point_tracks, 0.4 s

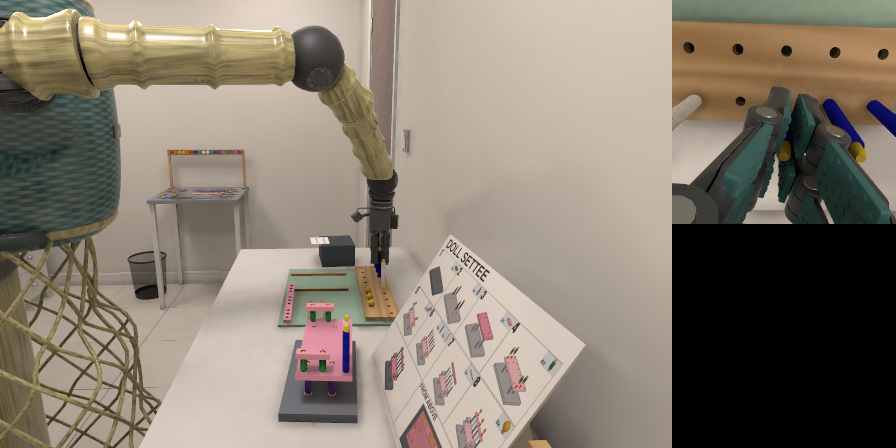R 129 99 1282, 0 97 25, 23 -24 94, 5. Base. Camera 493, 0 -97 -25
0: (380.1, 217.0, 1.252)
1: (378.3, 258.0, 1.270)
2: (379.4, 255.4, 1.294)
base: (0.000, 0.000, 0.000)

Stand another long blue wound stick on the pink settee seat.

0: (380.2, 215.4, 1.251)
1: (378.5, 256.3, 1.271)
2: (379.4, 254.1, 1.291)
